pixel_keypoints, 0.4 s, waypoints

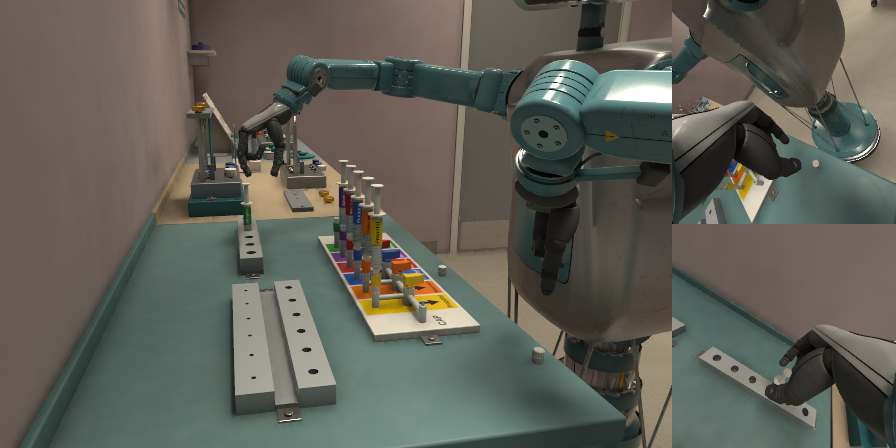R -149 -107 1063, 4 100 1, -98 4 -19, 21, tips 16 21 125, 16 72 125, 7 43 74. L 248 60 626, 0 97 26, -32 25 -91, 16, tips 15 -25 125, 16 -69 125, 6 -43 74. Base. Camera 335, 0 -96 -26

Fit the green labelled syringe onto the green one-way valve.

R407355520421443521397444521t500500500i500500500m500500500 L720424500710584497708567503t500500500i500501499m500500500 B500500500
